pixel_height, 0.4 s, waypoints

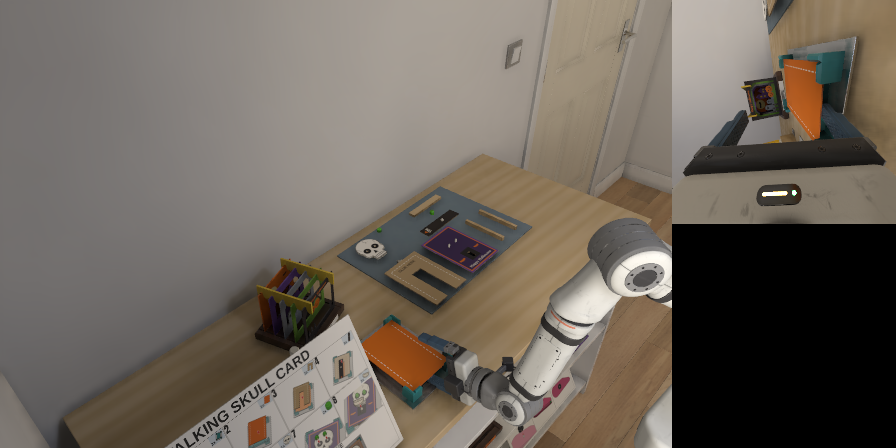R 154 976 801, -66 26 71, 17 97 -19, 107. Base. Camera 1049, -3 59 80, 100 5 0

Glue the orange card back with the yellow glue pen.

R438364075499500500500
